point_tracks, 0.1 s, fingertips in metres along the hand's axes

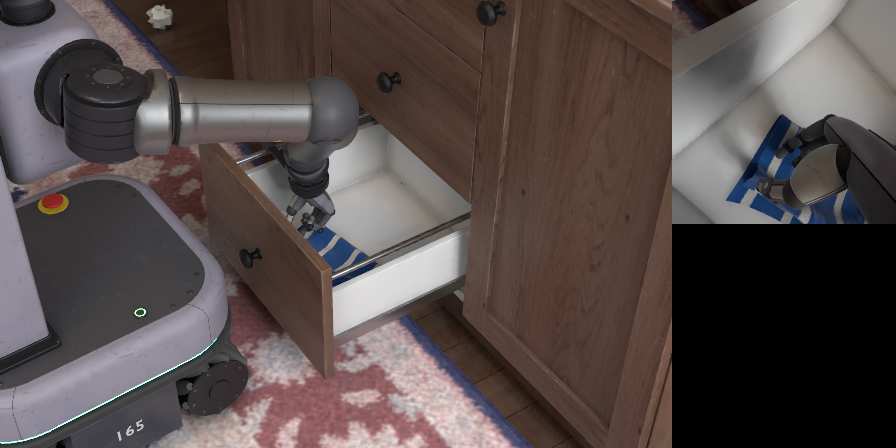R -69 10 1904, -49 74 46, 72 4 69, 15, tips 13 20 104, 13 59 106, 6 36 62, -9 34 55. Camera 1402, -2 -75 -66
0: (328.7, 175.0, 1.848)
1: (286.8, 228.3, 1.892)
2: (302.3, 229.1, 1.916)
3 thumb: (0.013, 0.020, 0.104)
4 index: (0.013, 0.059, 0.106)
5 middle: (0.006, 0.036, 0.062)
6 ring: (-0.009, 0.034, 0.055)

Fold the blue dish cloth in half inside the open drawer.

0: (328.5, 175.0, 1.850)
1: (286.8, 228.2, 1.894)
2: (302.0, 228.7, 1.918)
3 thumb: (0.013, 0.020, 0.105)
5 middle: (0.006, 0.037, 0.063)
